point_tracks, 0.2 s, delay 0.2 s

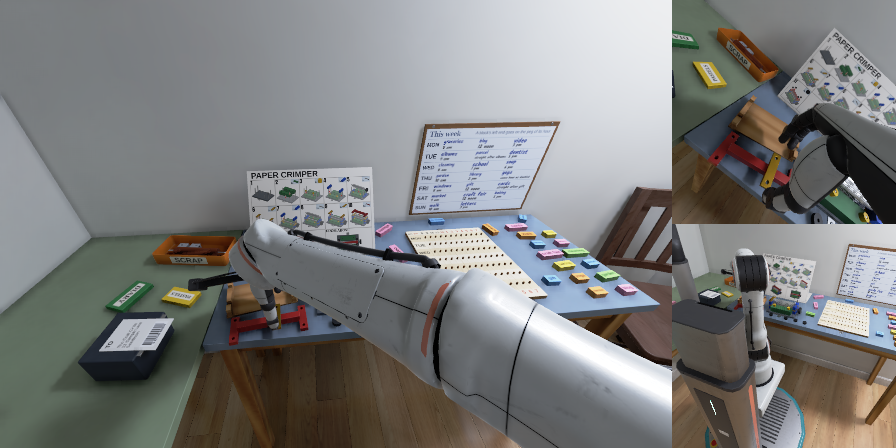R -153 192 621, 0 84 54, -22 -53 82, 84, tips 21 13 177, 34 119 178, 9 119 178, -14 57 94, -31 56 84. Base. Camera 577, 0 -84 -54
0: (264.9, 264.9, 0.557)
1: (272.4, 320.4, 0.578)
2: (271.6, 286.6, 0.664)
3: (0.021, 0.013, 0.177)
4: (0.034, 0.119, 0.178)
5: (0.009, 0.119, 0.178)
6: (-0.014, 0.057, 0.094)
7: (-0.031, 0.056, 0.084)
base: (0.000, 0.000, 0.000)

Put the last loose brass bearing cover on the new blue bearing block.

0: (266.7, 270.4, 0.565)
1: (273.9, 324.8, 0.587)
2: (273.1, 290.9, 0.673)
6: (-0.014, 0.057, 0.093)
7: (-0.030, 0.056, 0.084)
